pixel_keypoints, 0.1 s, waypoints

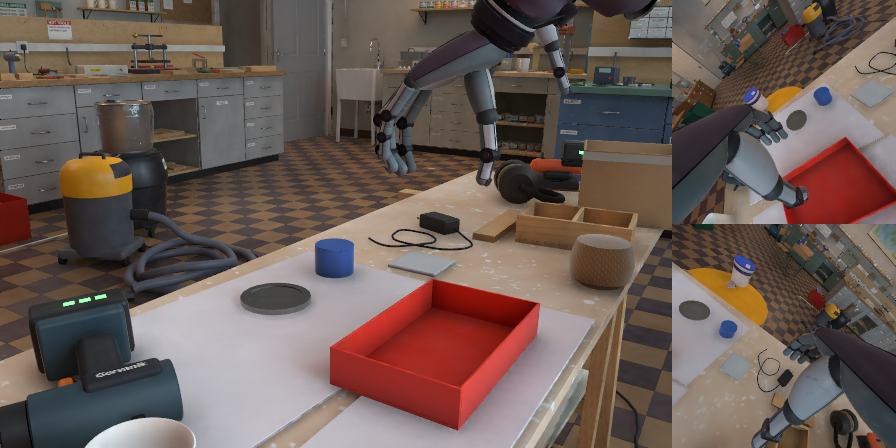R 288 -215 957, -1 96 27, -83 -16 54, 114, tips 15 -24 137, 21 109 141, 4 109 141, -13 110 136, -28 111 118. L 124 -64 688, -1 96 28, 82 17 -55, 78, tips 15 1 141, 21 -91 141, 4 -94 141, -12 -96 136, -27 -99 121. Camera 1084, 1 -96 -27

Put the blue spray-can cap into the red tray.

R690171500 L569275628607429623528413622t500511498i500495499m500498500r500500500l500500500
